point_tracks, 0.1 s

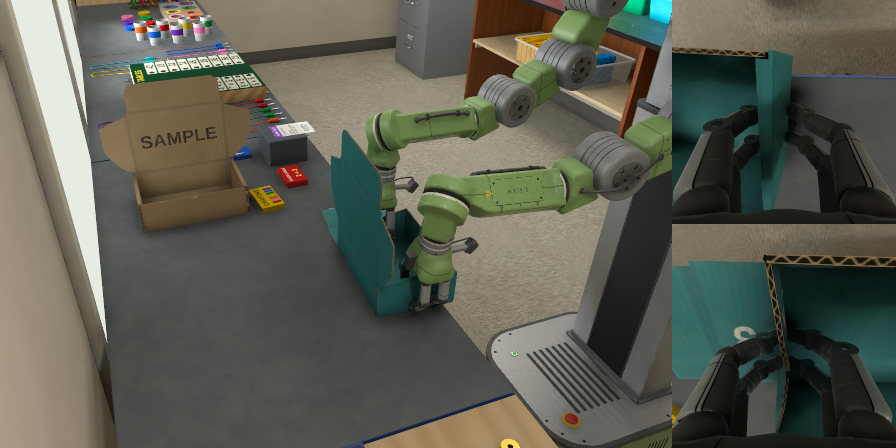R 79 29 1342, -10 85 51, 34 51 -79, 0, tips 19 -4 143, 18 9 142, -18 7 142, -18 -7 143. L 161 141 1150, -7 71 70, 32 68 -66, 11, tips 18 9 146, 18 -18 145, -18 -19 145, -18 8 145. Base. Camera 1534, 0 -84 -55
0: (377.8, 188.3, 1.280)
1: (368.8, 233.5, 1.349)
2: (372.3, 238.3, 1.334)
3: (0.019, -0.004, 0.143)
4: (0.018, 0.009, 0.142)
5: (-0.018, 0.007, 0.142)
6: (-0.018, -0.007, 0.143)
10: (430.4, 254.3, 1.067)
11: (422.5, 303.1, 1.140)
12: (415.9, 290.8, 1.161)
13: (0.018, 0.009, 0.146)
14: (0.018, -0.018, 0.145)
15: (-0.018, -0.019, 0.145)
16: (-0.018, 0.008, 0.145)
base: (0.000, 0.000, 0.000)

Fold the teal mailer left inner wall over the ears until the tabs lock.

0: (376.7, 189.2, 1.280)
1: (368.9, 234.2, 1.351)
2: (372.5, 238.9, 1.335)
3: (0.020, 0.012, 0.134)
4: (0.018, -0.006, 0.135)
5: (-0.018, -0.004, 0.137)
6: (-0.018, 0.005, 0.137)
10: (429.9, 254.9, 1.068)
11: (421.5, 302.6, 1.143)
12: (415.7, 291.9, 1.161)
13: (0.018, 0.006, 0.145)
14: (0.018, -0.017, 0.145)
15: (-0.018, -0.016, 0.144)
16: (-0.018, 0.006, 0.144)
